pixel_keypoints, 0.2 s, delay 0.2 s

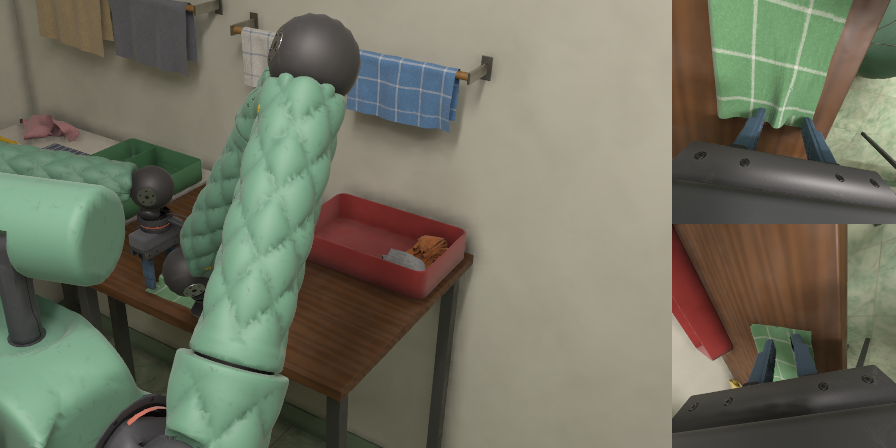R -182 169 1498, 34 42 84, -44 86 -26, 25. L -367 111 1623, -1 87 49, -56 39 -73, 50. Camera 903, 2 -88 -48

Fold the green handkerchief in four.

R375594496409611496399642497 L320501498313586498337564498
